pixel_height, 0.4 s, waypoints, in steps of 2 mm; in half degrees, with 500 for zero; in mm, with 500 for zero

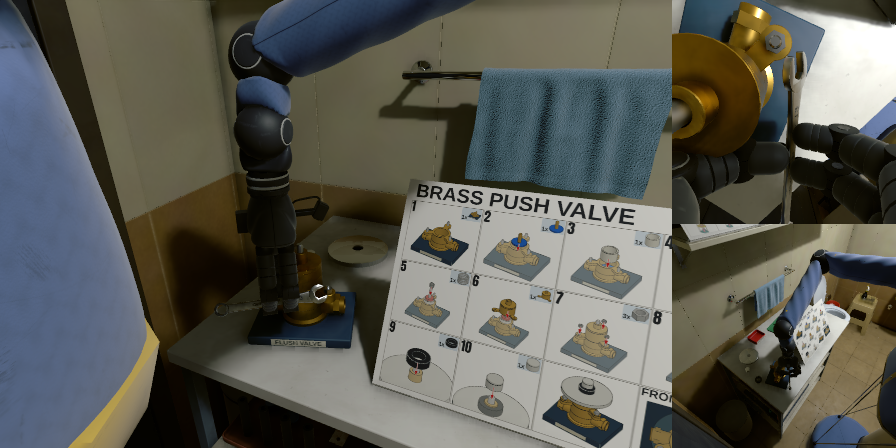R -106 390 571, -1 100 -6, 20 -5 -98, 1, tips 0 -8 154, 15 16 162, -15 16 162. Camera 1276, -2 42 91, 100 4 0

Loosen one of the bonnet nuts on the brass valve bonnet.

R277302442498495500499t500496503i500493496m500493496
